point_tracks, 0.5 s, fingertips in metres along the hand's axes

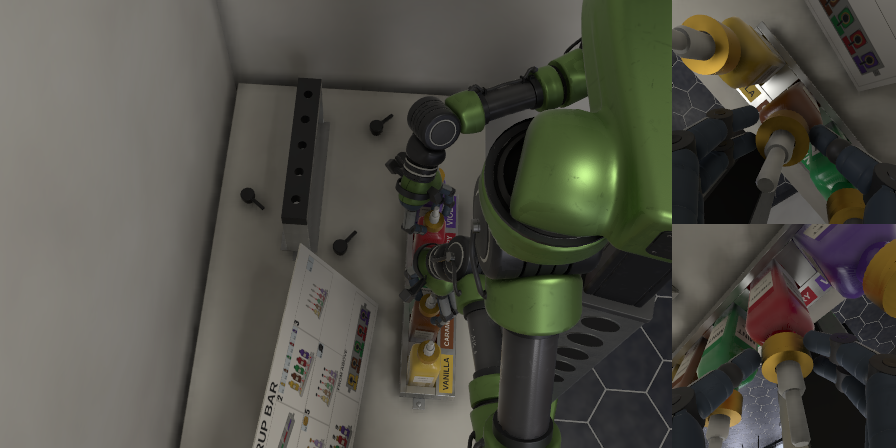R 183 -10 1496, 28 50 82, 67 -71 20, 36, tips 0 -27 145, 12 23 146, -12 30 147. L 171 148 1421, 0 60 80, -63 -62 47, 39, tips 0 28 145, 12 -28 147, -12 -28 146. Base. Camera 1548, -1 -41 -91
0: (417.8, 184.0, 1.397)
1: (420.5, 228.1, 1.490)
2: (439.4, 207.2, 1.502)
3 thumb: (0.000, -0.027, 0.145)
4 index: (0.012, 0.023, 0.146)
5 middle: (-0.012, 0.030, 0.147)
10: (435.1, 267.5, 1.325)
11: (417.3, 293.3, 1.435)
12: (439.3, 314.8, 1.408)
13 thumb: (0.000, 0.028, 0.145)
14 index: (0.012, -0.028, 0.147)
15 middle: (-0.012, -0.028, 0.146)
base: (0.000, 0.000, 0.000)

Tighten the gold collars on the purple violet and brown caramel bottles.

0: (419.8, 157.4, 1.320)
1: (423.6, 206.9, 1.412)
2: (442.7, 177.9, 1.429)
3 thumb: (0.000, -0.032, 0.146)
4 index: (0.012, 0.032, 0.147)
5 middle: (-0.012, 0.032, 0.147)
10: (420.4, 274.4, 1.320)
11: (411.1, 308.8, 1.422)
12: (443.7, 300.8, 1.418)
13 thumb: (0.000, 0.030, 0.145)
14 index: (0.012, -0.029, 0.147)
